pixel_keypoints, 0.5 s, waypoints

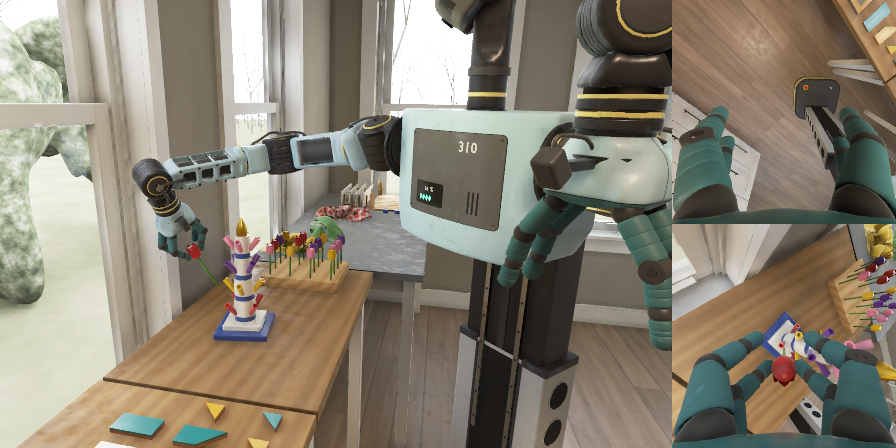R -359 57 1113, 12 69 71, 65 -60 47, 40, tips 19 -28 131, 19 28 131, -19 18 132, -19 -19 132. L 213 59 386, -1 97 26, -53 -23 81, 112, tips 19 66 131, 19 -66 131, -19 -66 131, -19 66 131. Base. Camera 604, 1 -97 -26

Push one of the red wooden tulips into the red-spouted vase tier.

R329516484342580485356546495t500500499i500500500m500483494r500515495 L773390500 B500500500
